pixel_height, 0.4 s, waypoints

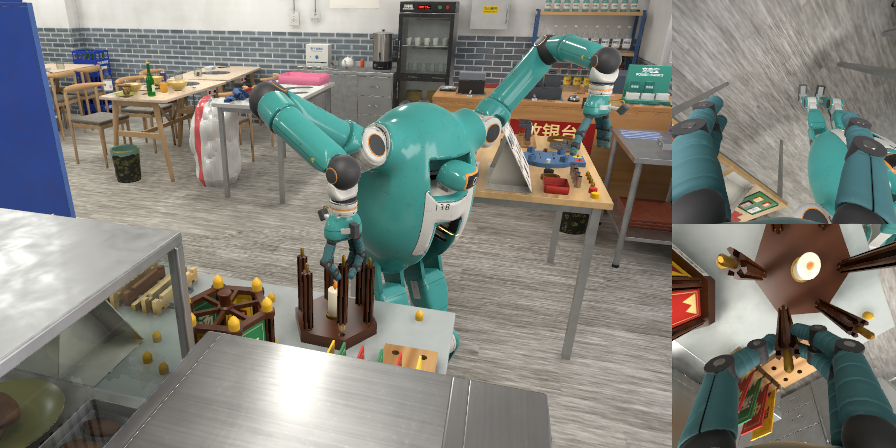R 16 559 1038, 0 100 3, 77 -2 64, 12, tips 0 -14 144, 12 16 146, -12 15 146. L 723 386 1476, 0 100 0, -82 0 -57, 126, tips 0 75 145, 12 -74 147, -12 -74 147. Base. Camera 756, 0 39 92, 100 0 0

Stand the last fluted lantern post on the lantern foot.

R341274192500499500488t500528483i500476488m500476488 L589145370 B500500500
